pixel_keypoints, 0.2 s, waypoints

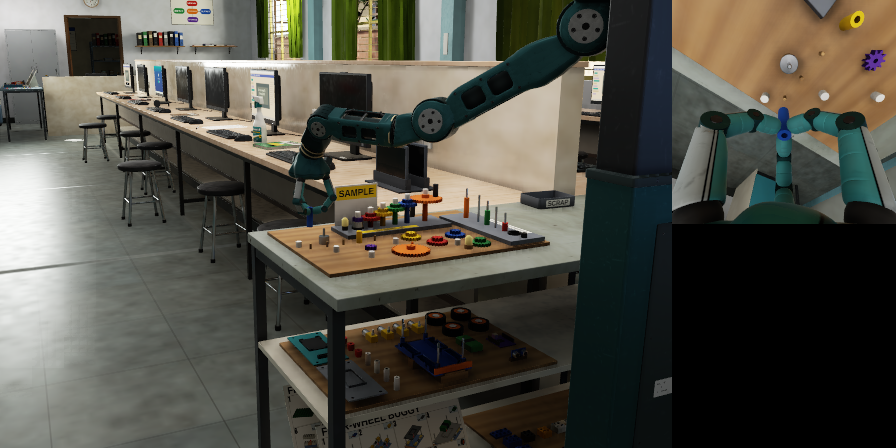R -64 -23 1668, 0 97 24, 53 20 -82, 10, tips 0 -13 135, 11 6 136, -12 7 135. Base. Camera 1241, 0 -97 -24

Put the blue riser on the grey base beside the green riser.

R473400497471471494475472499t500505496i491495493m509494493 B500500500
